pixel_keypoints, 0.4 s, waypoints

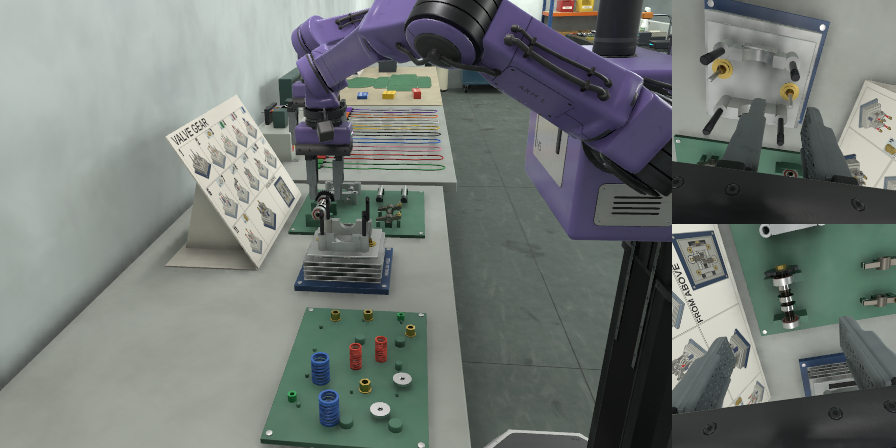R -39 -188 1233, 3 92 39, 99 3 -14, 94. L -18 -59 1014, 2 92 39, -99 -3 13, 34. Base. Camera 496, -3 -92 -39

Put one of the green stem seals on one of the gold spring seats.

R479289499456371499507372499 L525385405511490409541491410 B500500500
